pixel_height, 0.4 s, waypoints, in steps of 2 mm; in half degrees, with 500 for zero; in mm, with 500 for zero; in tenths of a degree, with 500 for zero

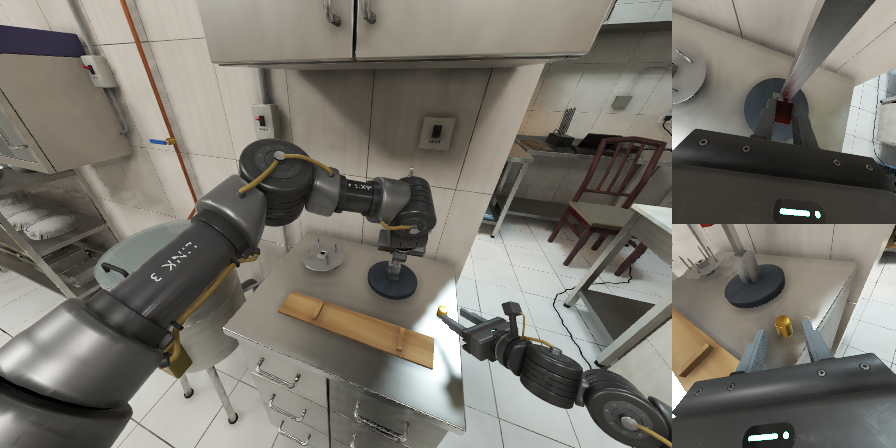R 313 528 377, -30 42 86, 94 0 33, 49. L 179 423 520, 17 77 62, 97 0 -25, 23. Base. Camera 1430, 0 54 84, 100 0 0

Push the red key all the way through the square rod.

R455316451 L397249503500500500478 B500500500
